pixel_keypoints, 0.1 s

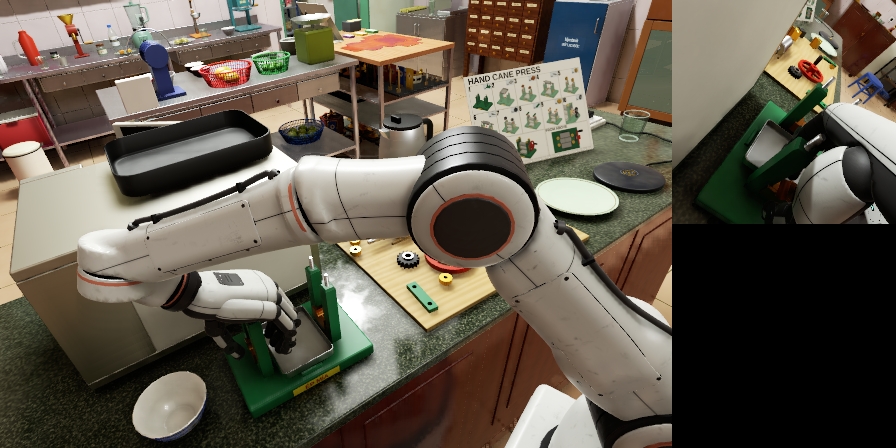R -142 204 710, 9 83 56, 84 -36 40, 40, tips 21 36 177, 29 97 178, 6 97 178, -17 98 172, -39 100 155. Base. Camera 626, -9 -82 -56

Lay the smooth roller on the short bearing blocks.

R399578477400668481430646478t499499500i500500500m500500500r500499500l500500500 B500500500
